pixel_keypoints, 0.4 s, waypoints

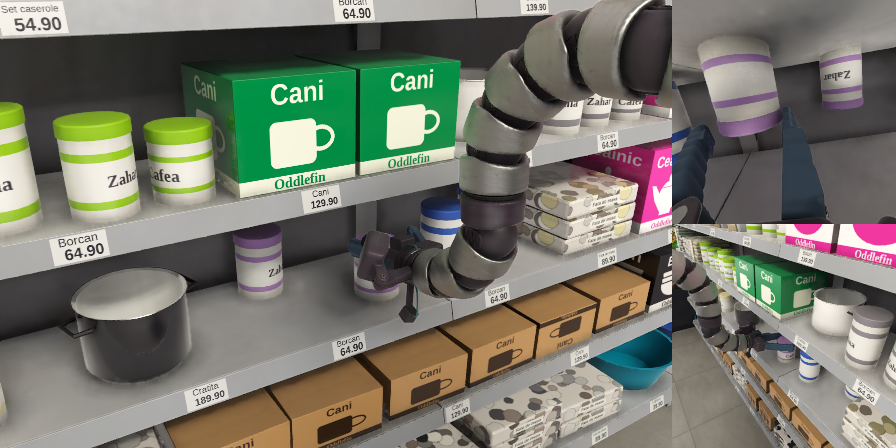R 43 47 1199, -52 -14 84, -85 20 -49, 116. Camera 1337, -1 -93 -37

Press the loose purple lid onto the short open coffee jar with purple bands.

R568562468559533472502557471
